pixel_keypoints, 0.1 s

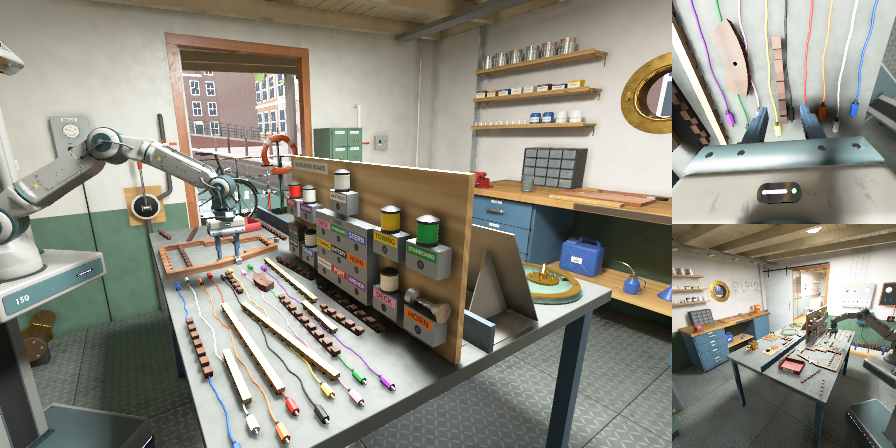R -357 99 1146, 1 97 25, -85 14 -50, 45. Base. Camera 1348, -2 -97 -25

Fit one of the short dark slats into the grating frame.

R391495493404544494384550493 B500500500
